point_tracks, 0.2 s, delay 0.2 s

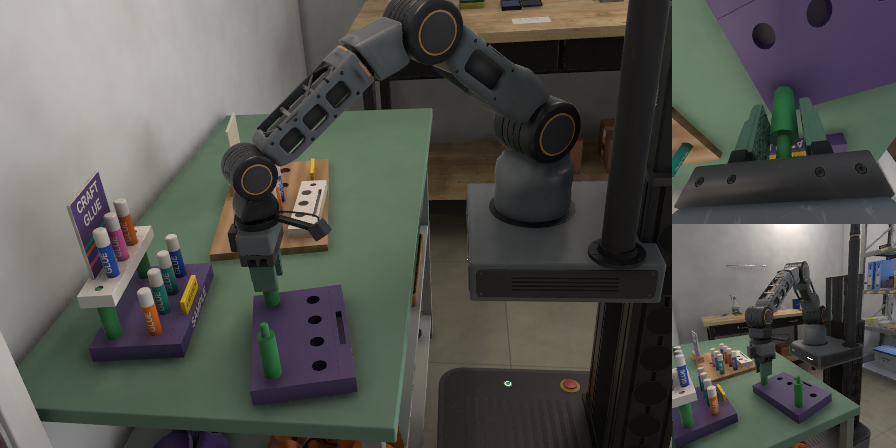R -110 84 1075, 10 86 49, -8 50 -86, 34. Base. Camera 678, -10 -86 -49
0: (255.4, 210.4, 1.016)
1: (269.9, 265.9, 1.098)
2: (264.2, 284.8, 1.052)
base: (0.000, 0.000, 0.000)

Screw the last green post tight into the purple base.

0: (255.5, 210.1, 1.015)
1: (267.3, 268.2, 1.092)
2: (267.1, 281.9, 1.057)
